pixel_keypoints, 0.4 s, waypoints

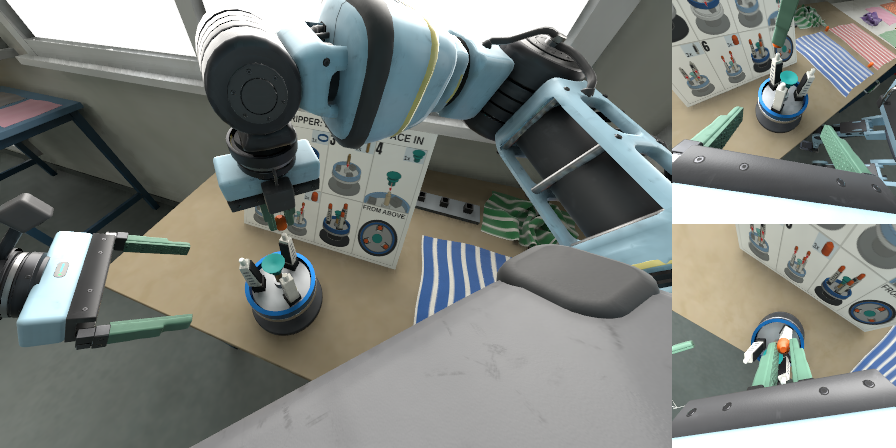R -88 -8 353, -9 54 84, 91 -30 29, 17. L -218 80 312, 72 15 68, 40 70 -59, 108. Base. Head -25 50. Camera 1279, 0 -64 -77

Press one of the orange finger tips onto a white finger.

R430408512433498511452489506 L206587500 B500500500 E500500
